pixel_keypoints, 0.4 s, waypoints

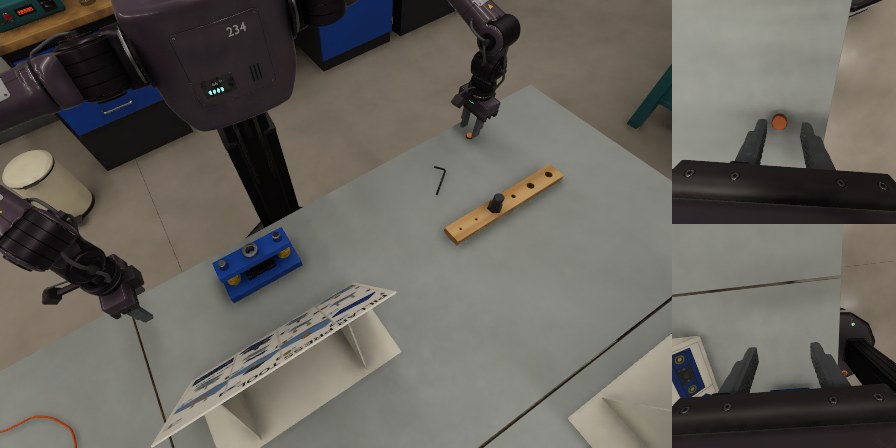R -413 168 803, 9 52 85, -50 -71 49, 60. L 391 -281 1103, 8 52 85, -50 -71 49, 38. Base. Camera 856, -9 -52 -85

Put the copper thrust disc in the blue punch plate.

R273583500311640500302594500 L641315514630361504634367521 B500500500
